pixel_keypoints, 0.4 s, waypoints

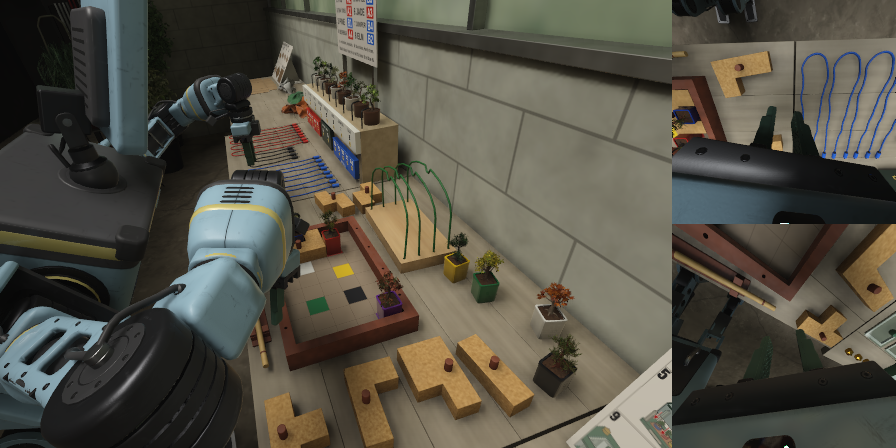R -118 149 585, -3 93 37, 90 18 -39, 34. L -259 -198 1062, 8 83 55, -4 -55 84, 23. Base. Camera 601, -8 -83 -56

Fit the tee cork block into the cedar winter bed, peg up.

R424601327423678389439714351 L406344500416398500414406500 B500500500
